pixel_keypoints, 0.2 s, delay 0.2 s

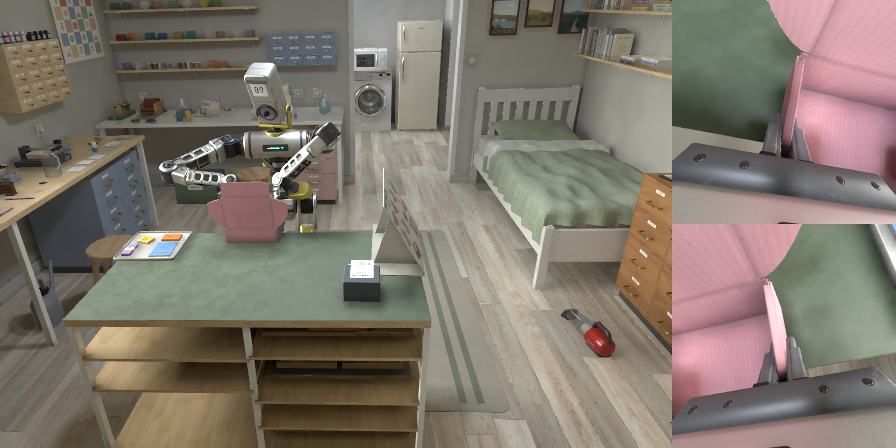R -445 23 1993, 0 98 -17, -100 1 5, 9. L -235 18 1985, 0 98 -18, -100 1 5, 9. Base. Camera 1704, -3 -91 -42

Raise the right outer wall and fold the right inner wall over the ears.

R395470484397512484393512483 L444466489443509489447509489 B500500500
